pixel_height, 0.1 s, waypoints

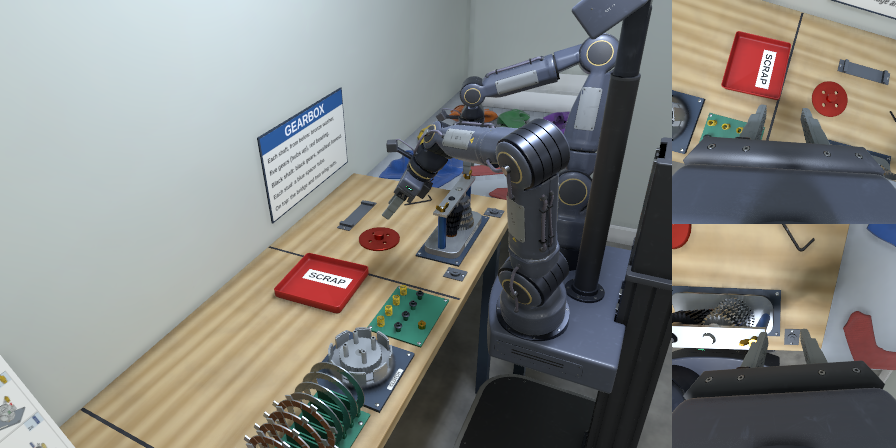R 330 702 1436, -1 100 0, 39 0 92, 46. L 79 655 1144, -53 83 19, 34 0 94, 50. Base. Camera 860, -4 52 86, 100 9 0

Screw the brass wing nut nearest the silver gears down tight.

R471165158499501499499 L390207204499500499500 B500500500
